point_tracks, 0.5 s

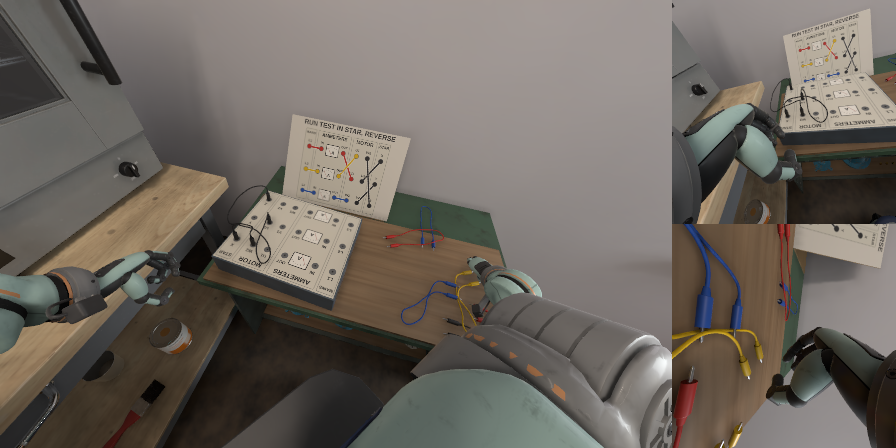R 418 146 645, 56 41 72, -26 -73 63, 12, tips 14 22 91, 15 57 92, 5 37 62. L -280 105 393, 38 55 74, 17 75 -64, 11, tips 14 -22 90, 14 -57 92, 6 -36 62. Base. Head -36 41. Camera 613, 9 -66 -75
0: (475.7, 261.8, 0.558)
1: (484.1, 278.6, 0.635)
2: (476.6, 268.9, 0.655)
3: (0.014, 0.022, 0.091)
4: (0.015, 0.057, 0.092)
5: (0.005, 0.037, 0.062)
10: (94.5, 252.2, 0.304)
11: (172.7, 291.6, 0.383)
12: (177.7, 275.1, 0.403)
13: (0.014, -0.022, 0.090)
14: (0.014, -0.057, 0.092)
15: (0.006, -0.036, 0.062)
base: (0.000, 0.000, 0.000)
head: (-0.620, 0.718)

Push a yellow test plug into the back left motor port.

0: (474.4, 264.4, 0.565)
1: (483.6, 280.6, 0.641)
2: (476.2, 270.8, 0.661)
4: (0.014, 0.057, 0.091)
5: (0.005, 0.037, 0.063)
10: (94.8, 252.3, 0.304)
11: (172.9, 291.6, 0.383)
12: (177.9, 275.2, 0.403)
14: (0.014, -0.056, 0.091)
15: (0.006, -0.037, 0.063)
head: (-0.619, 0.718)
